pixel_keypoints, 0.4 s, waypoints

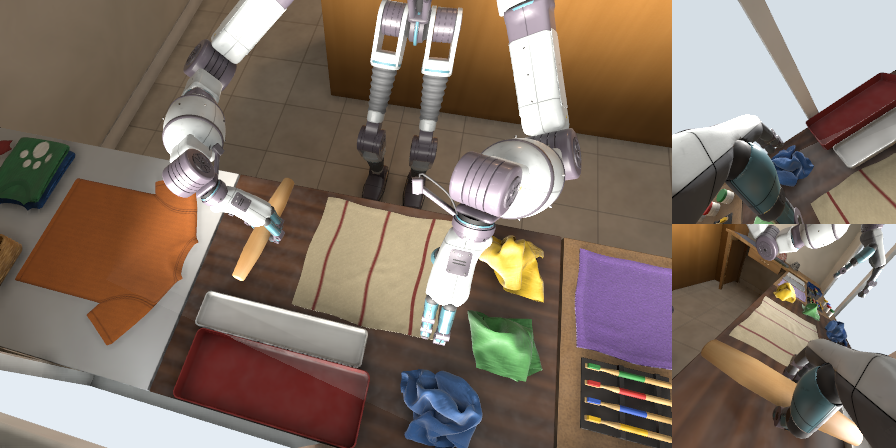R -191 8 1097, 6 44 90, 91 34 -23, 36, tips 22 37 152, 30 93 154, 6 94 154. L 189 134 789, 7 45 89, 26 -87 41, 119, tips 22 14 152, 30 -130 154, 6 -130 154. Base. Camera 1812, -7 -45 -89

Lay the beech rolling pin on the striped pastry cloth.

R440473485443499487454512486t503524492i500480496m500492498 L610573500 B500500500
